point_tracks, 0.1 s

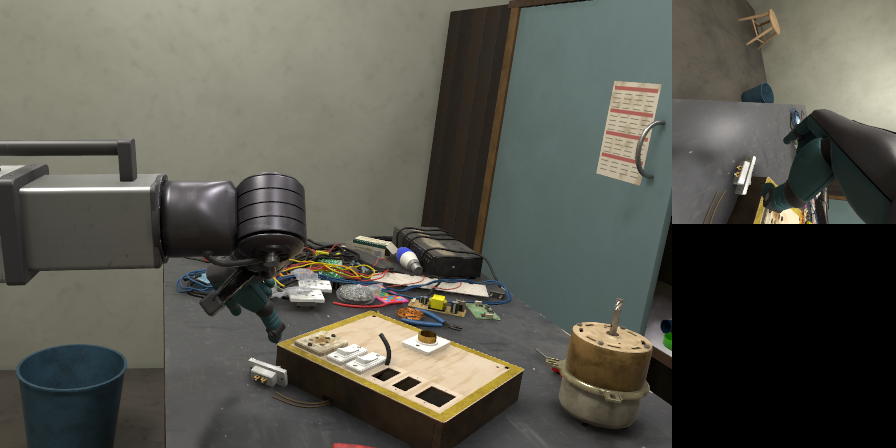R -103 119 825, 23 76 61, -69 -31 65, 38, tips 15 8 121, 15 87 123, 7 36 86, -9 32 79, -18 32 70. Camera 1158, 10 -97 -23
0: (219.5, 247.8, 0.752)
1: (266.9, 328.6, 0.806)
2: (238.3, 309.3, 0.844)
3: (0.015, 0.008, 0.121)
4: (0.015, 0.087, 0.123)
5: (0.007, 0.036, 0.086)
6: (-0.009, 0.032, 0.079)
7: (-0.018, 0.032, 0.070)

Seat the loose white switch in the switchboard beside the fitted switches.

0: (220.7, 258.7, 0.743)
1: (269.3, 334.9, 0.805)
2: (235.0, 318.4, 0.837)
4: (0.015, 0.087, 0.122)
6: (-0.009, 0.032, 0.078)
7: (-0.018, 0.032, 0.071)
